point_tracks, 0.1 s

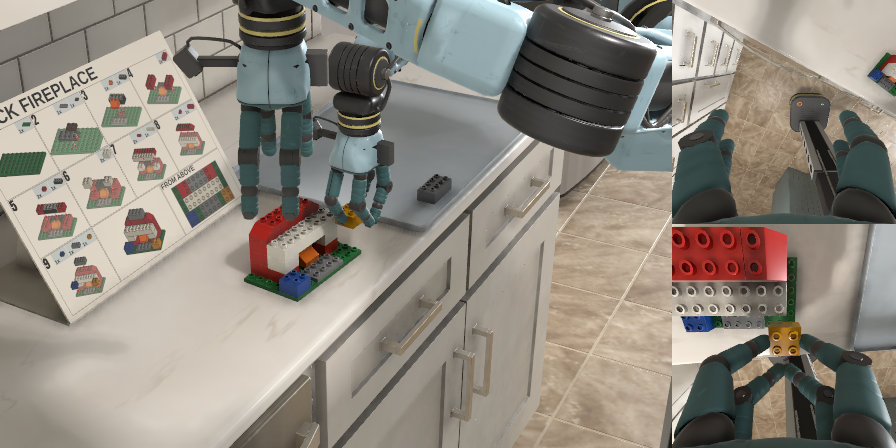R 35 -15 1543, 2 87 49, 57 -42 71, 26, tips 18 -20 130, 19 22 130, -19 5 130, -19 -5 131. L -54 -49 1027, 2 87 48, 8 -48 87, 112, tips 19 66 131, 19 -66 131, -19 -66 131, -19 66 131. Base. Camera 1726, -1 -88 -48
0: (358.5, 136.4, 1.484)
1: (350.5, 218.9, 1.526)
2: (368.2, 205.8, 1.559)
3: (0.018, -0.020, 0.130)
4: (0.019, 0.022, 0.130)
5: (-0.019, 0.005, 0.130)
6: (-0.019, -0.005, 0.131)
10: (272.7, 52.6, 0.969)
11: (286.5, 143.1, 1.084)
12: (268.9, 204.0, 0.970)
13: (0.019, 0.066, 0.131)
14: (0.019, -0.066, 0.131)
15: (-0.019, -0.066, 0.131)
16: (-0.019, 0.066, 0.131)
base: (0.000, 0.000, 0.000)

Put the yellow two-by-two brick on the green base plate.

0: (359.6, 147.2, 1.493)
1: (354.0, 226.8, 1.541)
2: (365.8, 217.9, 1.563)
3: (0.018, -0.010, 0.127)
4: (0.019, 0.005, 0.125)
5: (-0.019, -0.012, 0.121)
6: (-0.019, 0.012, 0.122)
10: (272.8, 52.3, 0.969)
11: (286.7, 142.7, 1.085)
12: (269.1, 203.6, 0.970)
